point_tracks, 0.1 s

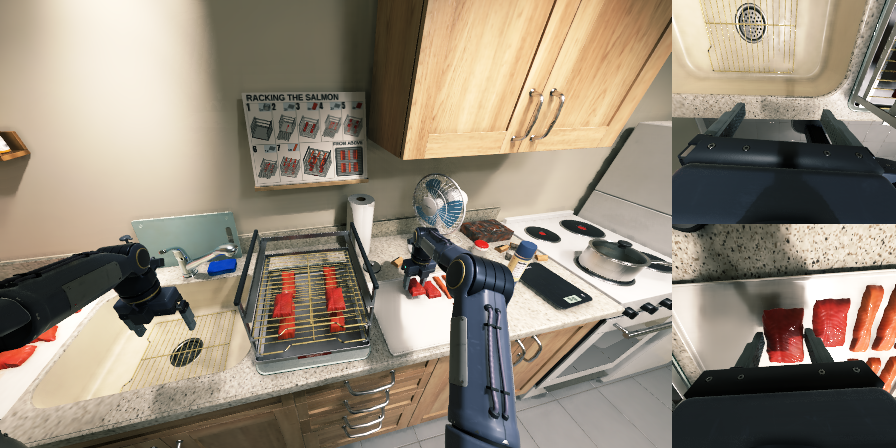R 300 233 863, 0 85 53, 97 -12 19, 58. L -433 264 572, 0 85 53, 99 -8 12, 110. Base. Head -8 32. Camera 887, 0 -85 -53
0: (419.1, 259.9, 0.798)
1: (403.6, 285.3, 0.855)
2: (421.9, 281.8, 0.870)
10: (144.3, 294.7, 0.508)
11: (192.7, 323.3, 0.580)
12: (137.7, 329.9, 0.564)
base: (0.000, 0.000, 0.000)
head: (-0.139, 0.560)

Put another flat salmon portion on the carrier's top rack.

0: (418.2, 252.1, 0.765)
1: (402.6, 279.1, 0.822)
2: (420.7, 275.7, 0.836)
10: (144.2, 294.8, 0.508)
11: (192.6, 323.3, 0.580)
12: (137.7, 330.0, 0.564)
